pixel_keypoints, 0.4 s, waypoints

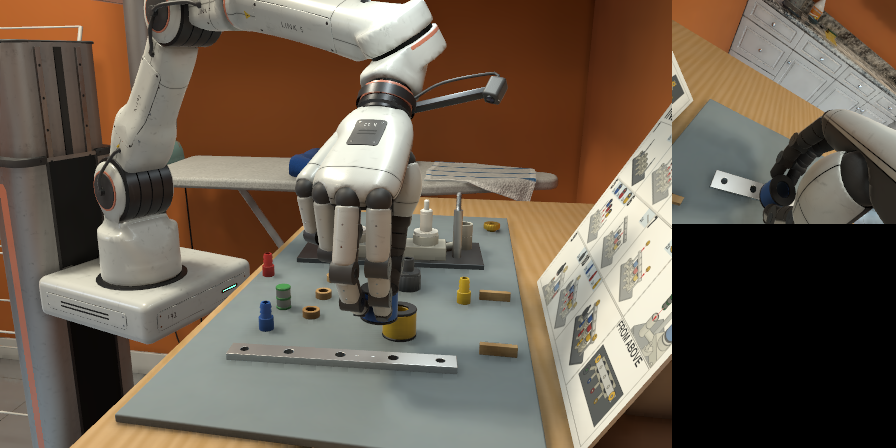R 45 72 646, 2 97 25, -40 24 -88, 31, tips 21 37 176, 34 89 178, 9 90 177, -14 58 83, -30 58 75. Base. Camera 320, -1 -97 -26

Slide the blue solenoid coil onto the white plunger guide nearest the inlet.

R561382627565526611555538637t501509498i499495499m500497499r500502497l500501498 B500500500
